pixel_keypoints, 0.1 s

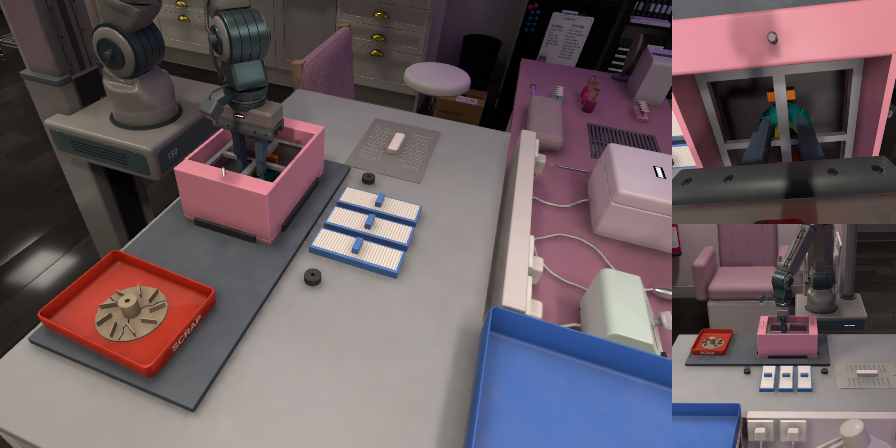R -152 -108 795, -5 75 66, -93 -27 24, 28. Base. Camera 1399, 5 -76 -65

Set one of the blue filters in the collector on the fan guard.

R410312494 B500500500
